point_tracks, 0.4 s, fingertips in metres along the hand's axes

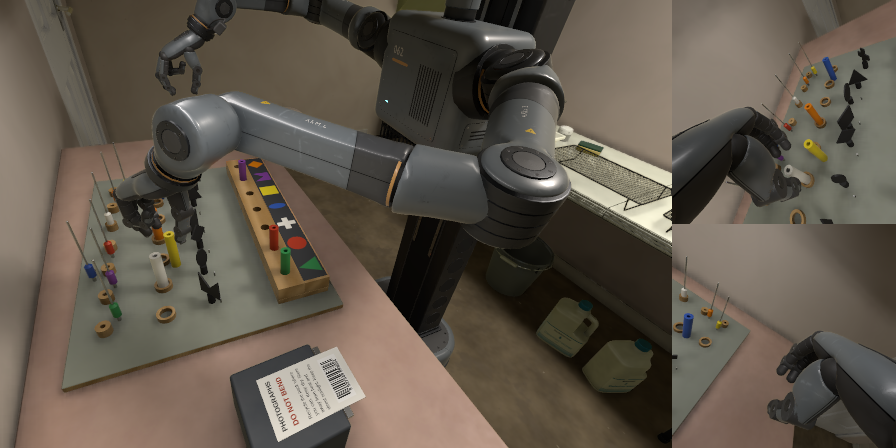R -391 -347 875, -10 79 60, -94 13 -33, 34, tips 16 21 123, 26 72 124, 6 73 125, -13 40 67. L -270 9 541, -11 79 60, 93 30 -22, 38, tips 17 -19 123, 26 -74 125, 6 -74 125, -13 -40 67. Base. Camera 1315, 10 -79 -60
0: (173.4, 34.7, 0.803)
1: (193.4, 87.4, 0.884)
2: (170.3, 87.4, 0.866)
3 thumb: (0.016, 0.021, 0.123)
4 index: (0.026, 0.072, 0.124)
5 middle: (0.006, 0.073, 0.125)
6 ring: (-0.013, 0.040, 0.067)
10: (147.1, 160.2, 0.469)
11: (179.5, 234.1, 0.535)
12: (149.4, 223.0, 0.548)
13 thumb: (0.017, -0.019, 0.123)
14 index: (0.026, -0.074, 0.125)
15 middle: (0.006, -0.074, 0.125)
16 ring: (-0.013, -0.040, 0.067)
base: (0.000, 0.000, 0.000)

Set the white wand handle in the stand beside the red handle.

0: (173.5, 34.5, 0.803)
1: (193.6, 87.3, 0.884)
2: (170.4, 87.3, 0.866)
3 thumb: (0.017, 0.021, 0.123)
10: (132.4, 178.1, 0.475)
11: (166.1, 249.2, 0.540)
12: (136.6, 238.1, 0.553)
